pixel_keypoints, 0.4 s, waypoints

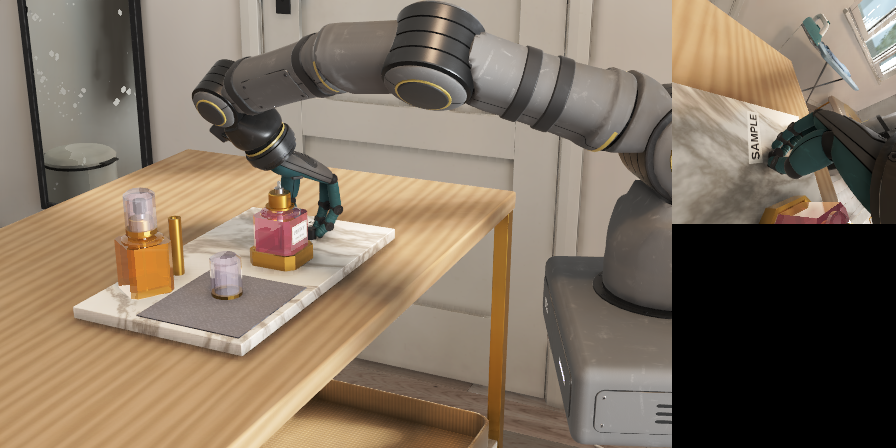R -32 5 1328, 2 94 33, 93 -14 33, 9, tips 13 27 104, 20 49 106, 6 49 106. Camera 1298, -2 -94 -33

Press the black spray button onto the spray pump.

R471353496467490497481487495t501506498i499497499m500497499
